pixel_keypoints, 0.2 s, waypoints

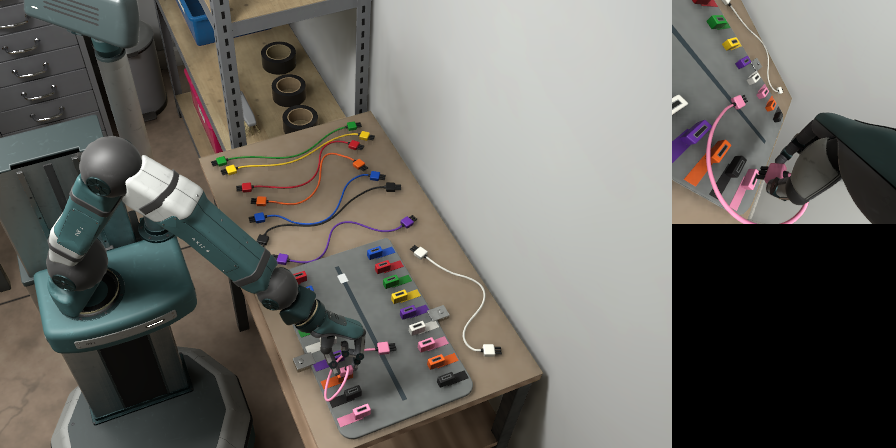R 22 276 1486, 10 90 44, 98 -17 13, 12, tips 11 26 124, 16 59 126, 6 45 63. Base. Camera 1434, 0 -65 -76

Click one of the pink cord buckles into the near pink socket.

R513651504515735496526731496t509536486i506467483m500500500 B500500500
